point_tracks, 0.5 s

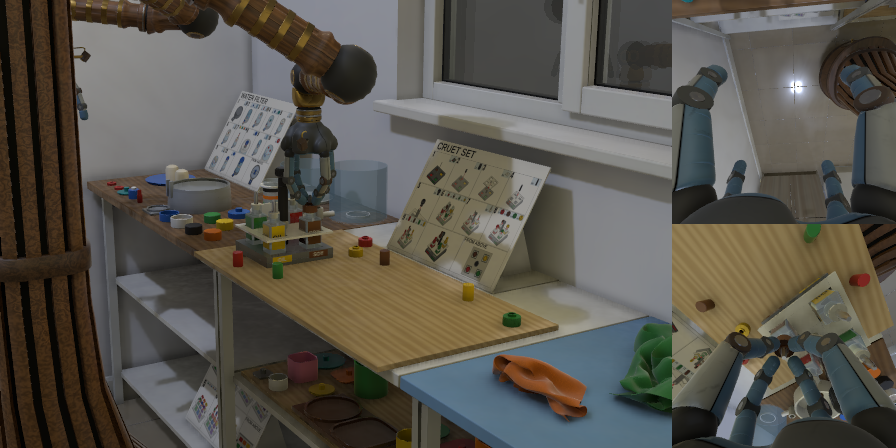R -61 -66 2389, 1 97 25, -62 -19 76, 24, tips 0 -22 179, 22 0 179, 0 22 179, -22 0 178. L -771 -300 2699, 0 97 25, 94 9 -32, 195, tips 0 110 179, 110 0 179, 0 -110 179, -110 0 179. Base. Camera 698, 0 -97 -25
0: (308.4, 145.2, 2.360)
1: (314.7, 196.8, 2.372)
2: (303.6, 193.7, 2.406)
3: (0.000, -0.022, 0.179)
4: (0.022, 0.000, 0.179)
5: (0.000, 0.022, 0.179)
6: (-0.022, 0.000, 0.178)
10: (43.8, 66.0, 2.668)
11: (81.9, 113.1, 2.665)
12: (13.1, 109.1, 2.733)
13: (0.000, 0.110, 0.179)
14: (0.110, 0.000, 0.179)
15: (0.000, -0.110, 0.179)
16: (-0.110, 0.000, 0.179)
base: (0.000, 0.000, 0.000)

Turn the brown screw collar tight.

0: (308.4, 148.6, 2.360)
1: (315.4, 200.0, 2.376)
2: (302.2, 197.1, 2.405)
10: (43.8, 66.0, 2.668)
11: (81.8, 113.1, 2.664)
12: (13.1, 109.1, 2.733)
